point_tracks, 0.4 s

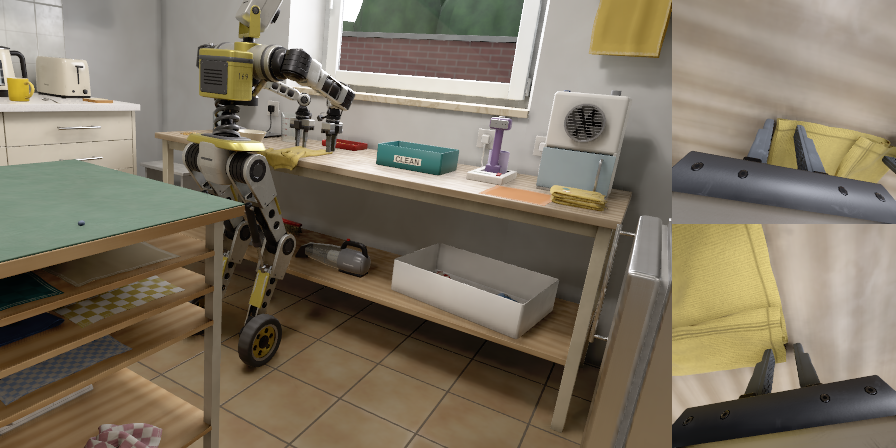R -25 -344 2319, -8 96 27, 53 -19 83, 27. L -167 -378 2397, -8 96 27, 85 21 -49, 29. Base. Camera 1121, 8 -96 -28
0: (331.7, 121.8, 2.287)
1: (326.7, 148.6, 2.300)
2: (332.3, 147.9, 2.339)
10: (301.5, 117.8, 2.364)
11: (304.1, 144.1, 2.385)
12: (295.6, 142.7, 2.409)
base: (0.000, 0.000, 0.000)

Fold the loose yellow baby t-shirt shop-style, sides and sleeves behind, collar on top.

0: (331.5, 123.9, 2.289)
1: (326.6, 150.7, 2.303)
2: (332.1, 149.9, 2.342)
10: (301.4, 119.8, 2.367)
11: (304.1, 146.0, 2.388)
12: (295.7, 144.6, 2.412)
